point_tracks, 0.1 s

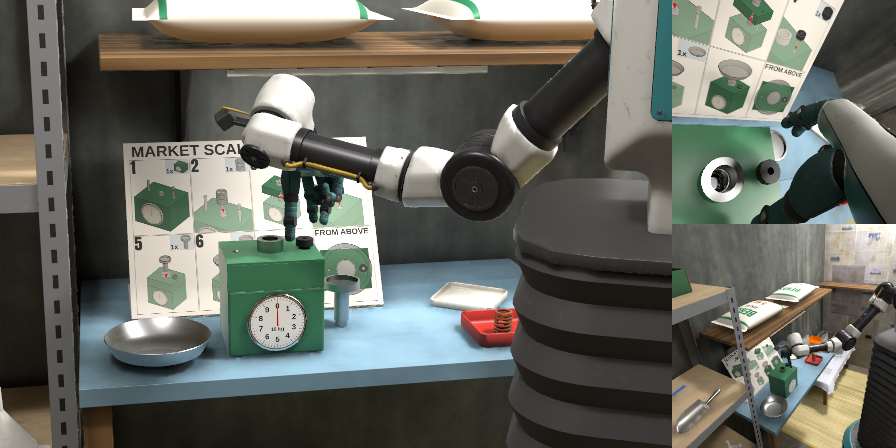R -47 0 1695, 0 97 26, 38 -24 90, 95, tips 14 -8 124, 24 102 125, 7 101 125, -9 40 62, -21 40 56. Base. Camera 620, 1 -97 -26
0: (303.3, 144.8, 1.664)
1: (287.8, 232.2, 1.643)
2: (318.5, 214.2, 1.746)
3: (0.014, -0.008, 0.124)
4: (0.024, 0.102, 0.125)
5: (0.007, 0.101, 0.125)
6: (-0.009, 0.040, 0.062)
7: (-0.021, 0.040, 0.056)
base: (0.000, 0.000, 0.000)

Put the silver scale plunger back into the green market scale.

0: (313.7, 131.9, 1.675)
1: (306.1, 219.1, 1.650)
2: (320.7, 201.1, 1.761)
3: (0.014, -0.009, 0.124)
4: (0.024, 0.103, 0.125)
5: (0.006, 0.102, 0.125)
6: (-0.009, 0.040, 0.064)
7: (-0.021, 0.039, 0.059)
